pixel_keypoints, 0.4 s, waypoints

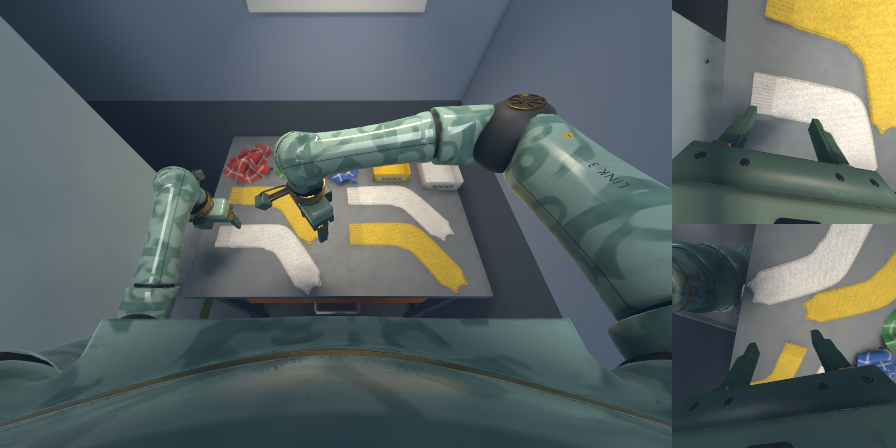R -53 1 534, 1 50 86, -54 -72 42, 73. L -330 1 659, 0 37 93, 100 0 0, 73. Base. Head 0 60. Camera 1474, 0 -50 -87

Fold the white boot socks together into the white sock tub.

R468498593482551583467515568 L368475552402504538376504538 B500500500
